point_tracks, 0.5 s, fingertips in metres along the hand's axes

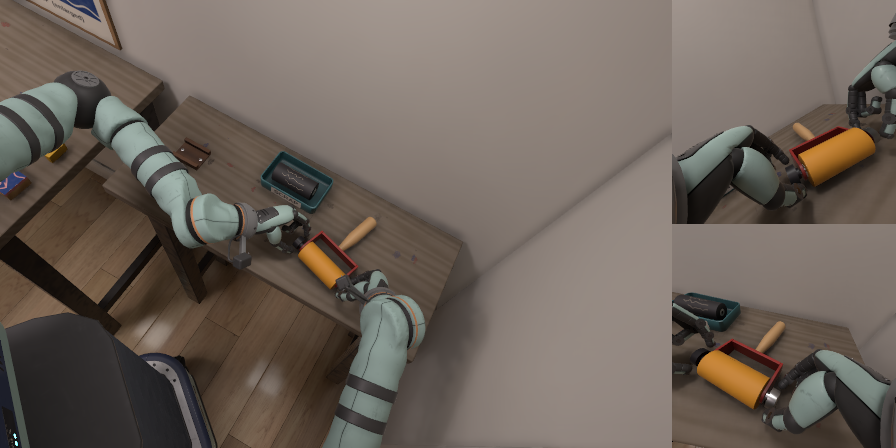R 22 116 810, -63 18 76, 62 -47 63, 18, tips 12 17 105, 13 60 105, 6 37 59. L -72 31 836, 37 55 75, -69 70 -18, 19, tips 13 -18 104, 13 -61 105, 6 -37 60. Base. Camera 1616, 15 -44 -89
0: (394.9, 281.4, 0.719)
1: (340.5, 292.3, 0.798)
2: (353.1, 280.6, 0.822)
3 thumb: (0.012, 0.017, 0.105)
4 index: (0.013, 0.060, 0.105)
5 middle: (0.006, 0.037, 0.059)
10: (266.0, 201.8, 0.746)
11: (289.5, 246.5, 0.832)
12: (304.0, 232.1, 0.839)
13 thumb: (0.013, -0.018, 0.104)
14 index: (0.013, -0.061, 0.105)
15 middle: (0.006, -0.037, 0.060)
base: (0.000, 0.000, 0.000)

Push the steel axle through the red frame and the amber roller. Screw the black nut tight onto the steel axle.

0: (357.1, 320.5, 0.700)
1: (337.8, 294.6, 0.815)
2: (349.6, 281.7, 0.812)
3 thumb: (0.013, 0.022, 0.104)
4 index: (0.013, 0.058, 0.105)
5 middle: (0.005, 0.037, 0.062)
10: (301.2, 178.3, 0.798)
11: (293.6, 242.3, 0.826)
12: (303.9, 236.5, 0.855)
13 thumb: (0.013, -0.021, 0.104)
14 index: (0.013, -0.060, 0.105)
15 middle: (0.005, -0.037, 0.063)
